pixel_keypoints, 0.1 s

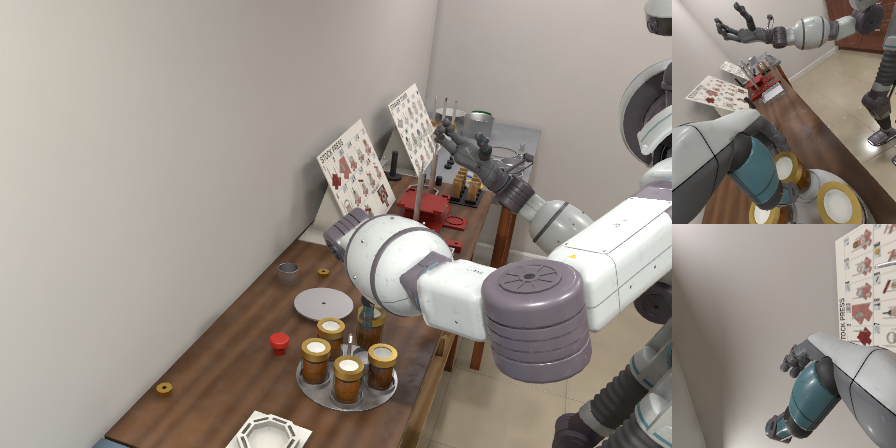R 319 -232 1620, -40 -43 -81, -76 -34 55, 80, tips 21 7 153, 33 108 155, 9 108 155. L 75 182 1322, -7 90 44, -35 39 -85, 49, tips 22 -23 153, 34 -92 155, 8 -92 154. Base. Camera 862, 7 -90 -43

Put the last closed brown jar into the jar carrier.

R634399500640370502608356499t499500500i500499500m500501500 L541557502531642506539623497t502474495i499512498m500514496 B500500500
